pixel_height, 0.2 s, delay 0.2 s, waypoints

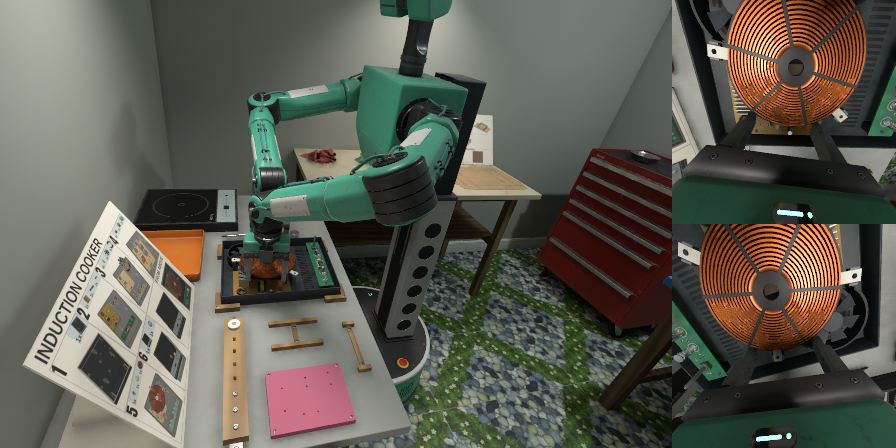R -128 605 880, 0 100 3, -99 0 -10, 81. L -111 605 728, 0 100 0, 99 0 10, 80. Base. Camera 661, 6 50 86, 99 -12 0

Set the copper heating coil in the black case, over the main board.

R268242055499501500499 L266276056501500500499 B500499500
